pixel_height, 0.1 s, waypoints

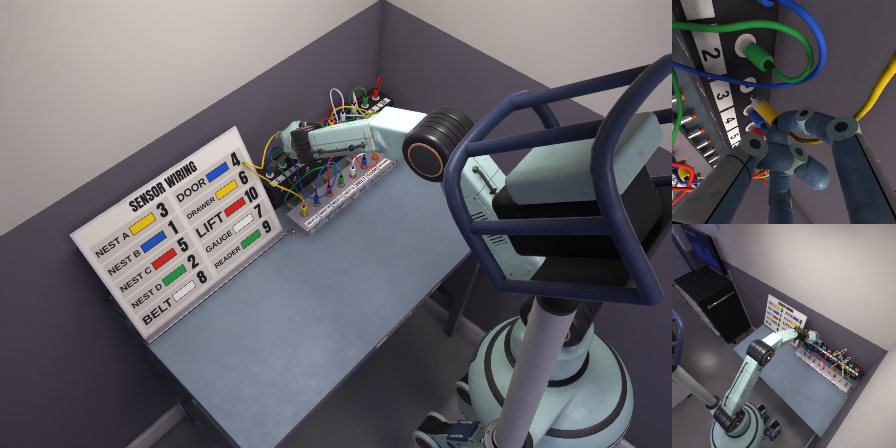R -101 1086 1077, -20 67 72, -19 -74 64, 13, tips 0 28 102, 8 -2 141, -8 -2 142. Base. Camera 1240, 0 80 60, 100 0 0

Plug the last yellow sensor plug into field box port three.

R294139151500500501500t500500500i486499492m515500492 B500500500
